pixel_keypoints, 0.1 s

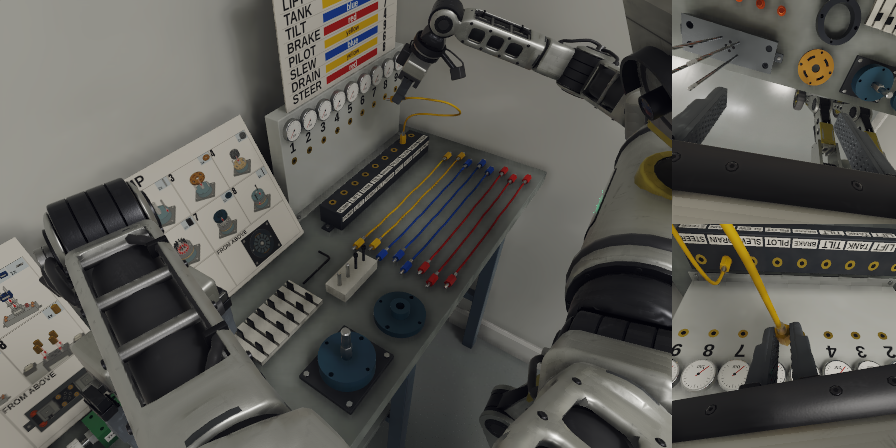R 146 -297 1065, -33 52 79, -38 69 -62, 13. L -150 160 456, 4 74 67, 57 -57 60, 110. Base. Camera 735, -4 -74 -67

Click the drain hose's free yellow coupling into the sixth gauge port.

R582266540556315535552320544 L311628500 B500500500
